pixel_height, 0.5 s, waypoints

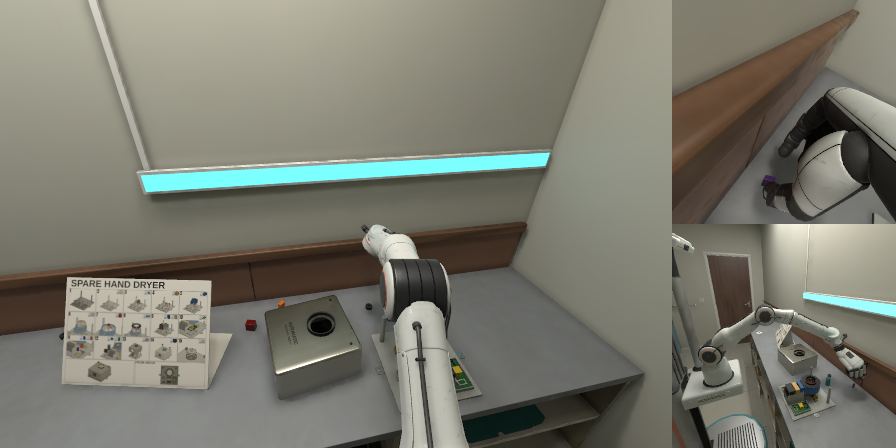R 235 688 882, -6 96 27, 93 -5 38, 22, tips 21 36 177, 22 97 178, 9 62 105, -14 57 94, -30 55 85. Base. Camera 776, 0 47 88, 100 0 0

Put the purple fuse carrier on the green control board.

R395282037502507500499t500500500i500499500m500500500r500500499l500500500 B500500500
